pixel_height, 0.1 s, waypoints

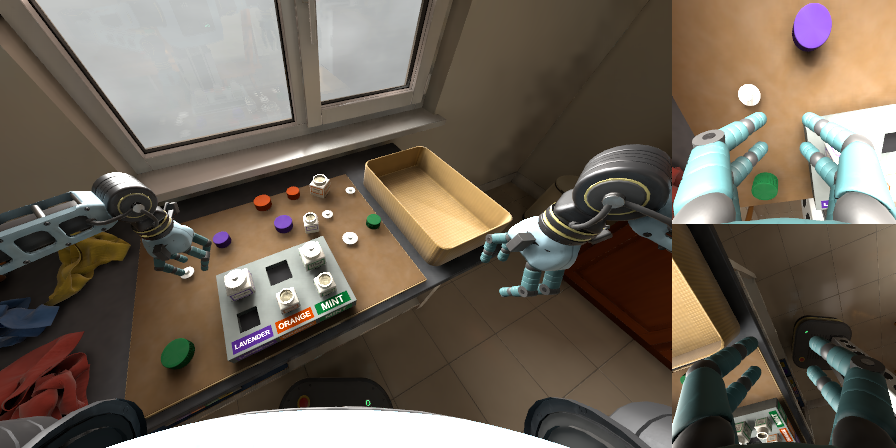R 321 388 196, 0 100 0, 9 0 -100, 53, tips 19 -35 131, 19 34 131, -19 34 131, -19 -34 131. L -349 485 272, 1 100 0, 97 -1 24, 36, tips 19 26 131, 19 -26 131, -19 -26 131, -19 26 131. Base. Head 0 51. Camera 582, 0 78 63, 100 0 0

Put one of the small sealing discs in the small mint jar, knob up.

R505272193500500500501i500500500m500501500r500499500 L179273051500500501501i500500500m500500500r500501500 B500500500 E498500
